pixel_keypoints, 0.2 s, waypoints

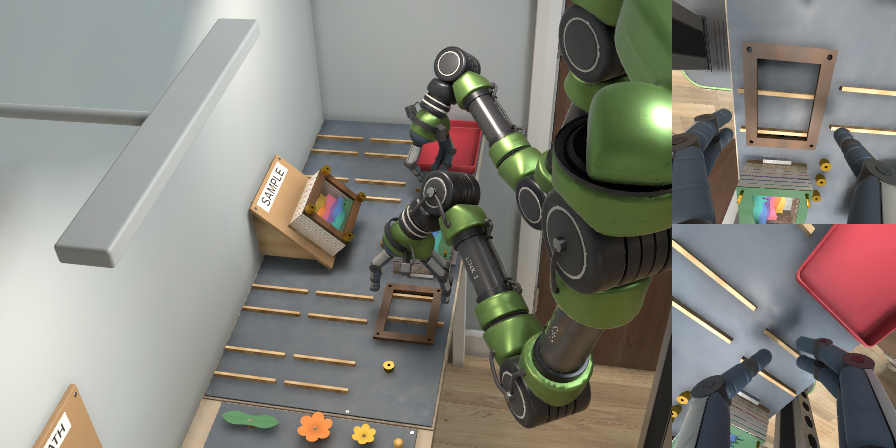R 201 -112 1804, 8 77 63, 84 -39 37, 26, tips 0 -22 145, 12 21 146, -12 21 146. L 134 117 1527, 8 77 64, -97 -9 23, 112, tips 0 65 146, 12 -64 147, -12 -64 147. Base. Camera 1128, -8 -77 -63

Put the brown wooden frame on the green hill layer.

R592350500583427499602413501t500499500i500500500m500500500 L571527503538595502607606503t500499500i500500500m500500500 B500500500
